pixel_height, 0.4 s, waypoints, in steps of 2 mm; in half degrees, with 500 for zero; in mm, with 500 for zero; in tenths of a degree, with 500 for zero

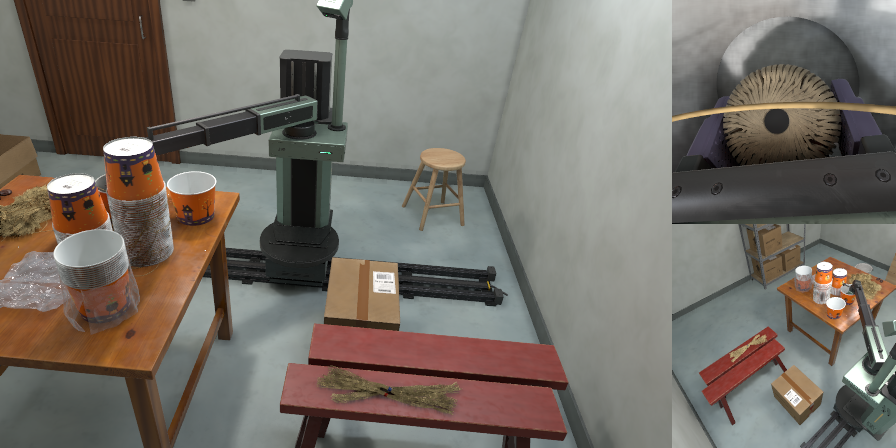R -744 985 1597, 6 96 -29, -98 0 -20, 71. Base. Camera 1797, 3 54 84, 100 -5 0

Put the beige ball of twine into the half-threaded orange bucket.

R123203407500500500514 B500500500
